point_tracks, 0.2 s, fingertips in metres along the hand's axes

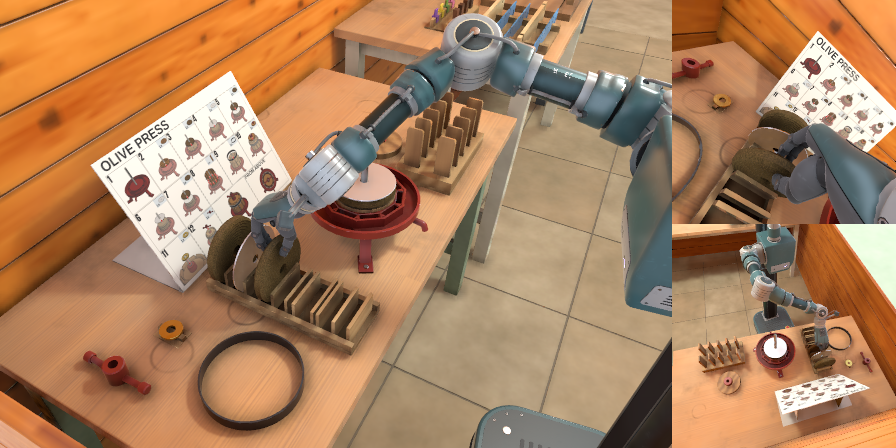R -110 43 1007, 0 74 67, -88 -32 36, 16, tips 15 32 124, 24 64 125, 6 64 125, -10 40 59, -21 40 54. Base. Camera 838, 1 -75 -67
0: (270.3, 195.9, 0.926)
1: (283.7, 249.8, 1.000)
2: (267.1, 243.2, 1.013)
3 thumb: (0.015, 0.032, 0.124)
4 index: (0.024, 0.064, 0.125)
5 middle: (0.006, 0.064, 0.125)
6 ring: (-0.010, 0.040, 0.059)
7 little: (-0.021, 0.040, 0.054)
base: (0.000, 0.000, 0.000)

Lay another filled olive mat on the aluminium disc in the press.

0: (269.9, 183.7, 0.912)
1: (279.5, 238.4, 0.987)
2: (269.5, 234.5, 0.995)
3 thumb: (0.018, 0.056, 0.115)
4 index: (0.022, 0.051, 0.121)
5 middle: (0.006, 0.054, 0.120)
6 ring: (-0.010, 0.041, 0.058)
7 little: (-0.021, 0.041, 0.053)
